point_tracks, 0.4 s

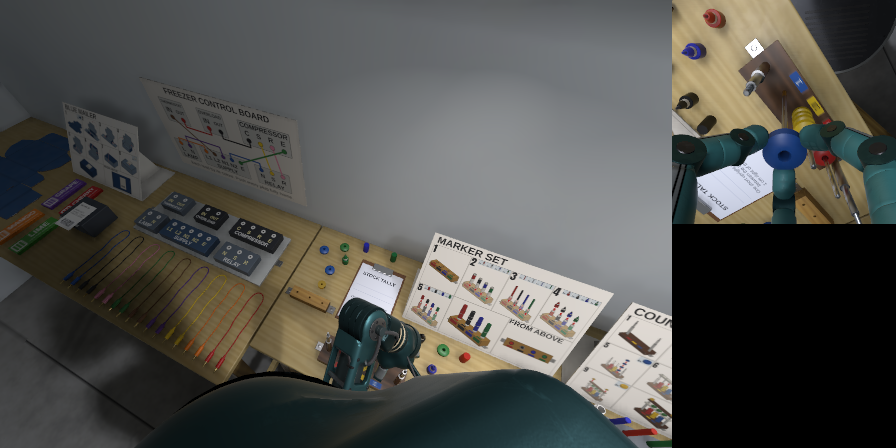R 117 306 673, 0 62 79, -100 -1 1, 28, tips 0 -22 152, 19 11 152, -19 11 152. Base. Head -35 52. Camera 1687, 0 -62 -79
0: (394.0, 340.9, 0.578)
1: (396.4, 356.8, 0.673)
2: (375.3, 356.5, 0.673)
3: (0.000, -0.022, 0.152)
4: (0.019, 0.011, 0.152)
5: (-0.019, 0.011, 0.152)
base: (0.000, 0.000, 0.000)
head: (-0.610, 0.907)

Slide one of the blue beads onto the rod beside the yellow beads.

0: (393.4, 342.6, 0.583)
1: (392.7, 358.2, 0.677)
2: (378.1, 357.9, 0.678)
3: (0.000, -0.014, 0.149)
4: (0.009, 0.003, 0.147)
5: (-0.008, 0.004, 0.147)
head: (-0.608, 0.907)
